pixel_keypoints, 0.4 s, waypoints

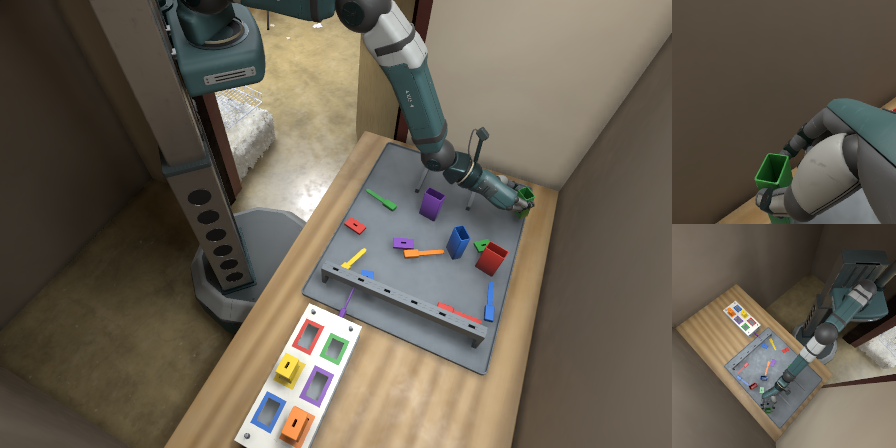R 445 -65 933, 84 6 53, 29 78 -56, 18, tips 15 23 124, 15 68 125, 7 44 71. Base. Camera 828, 0 -58 -81

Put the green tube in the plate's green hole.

R616453375654469375659482382t500504499i500496499m500500500 B500500500
